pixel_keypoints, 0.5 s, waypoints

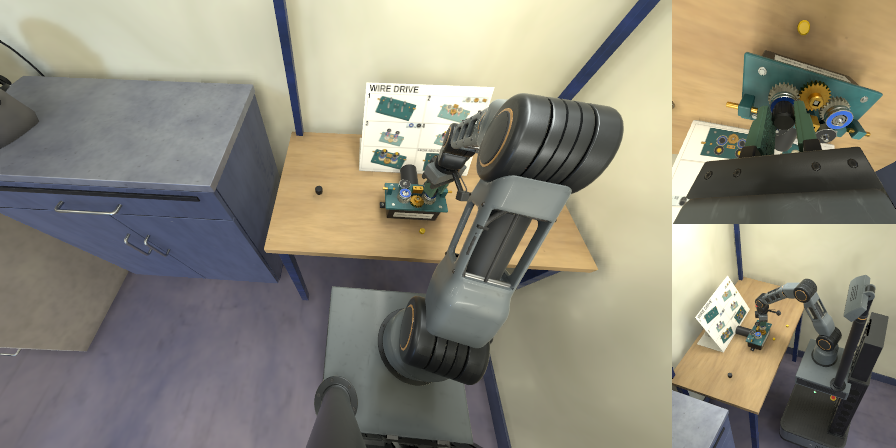R 304 -108 742, 0 50 86, -92 34 -20, 26. Base. Head 5 60. Camera 716, 0 -51 -86

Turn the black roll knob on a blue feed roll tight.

R612404497602445494591447502 B500500500
